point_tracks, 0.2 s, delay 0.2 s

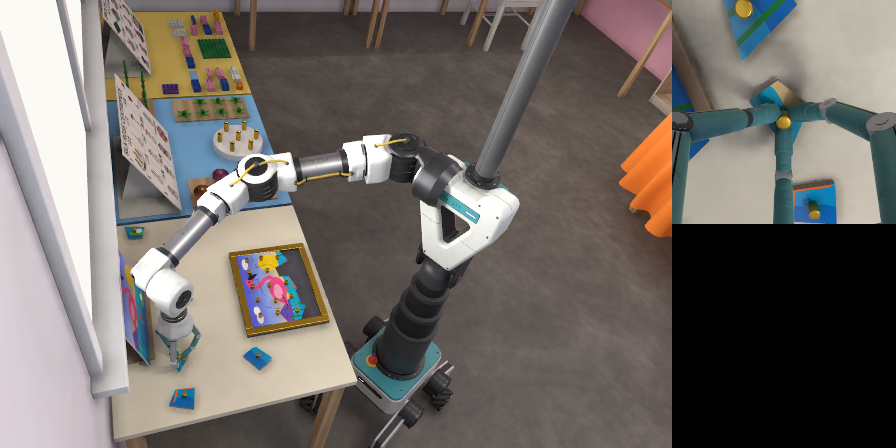R -410 346 1403, -15 68 72, 86 45 -23, 8, tips 0 -10 199, 9 5 199, -10 5 199. Base. Camera 1328, 16 -68 -72
0: (175.3, 331.1, 1.317)
1: (173.9, 352.8, 1.406)
2: (182.4, 358.2, 1.400)
3: (0.000, -0.010, 0.199)
4: (0.009, 0.005, 0.199)
5: (-0.010, 0.005, 0.199)
base: (0.000, 0.000, 0.000)

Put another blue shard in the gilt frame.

0: (177.6, 321.1, 1.299)
1: (177.1, 344.7, 1.388)
2: (183.5, 348.2, 1.384)
3: (0.000, -0.005, 0.197)
4: (0.002, 0.001, 0.196)
5: (-0.002, 0.001, 0.196)
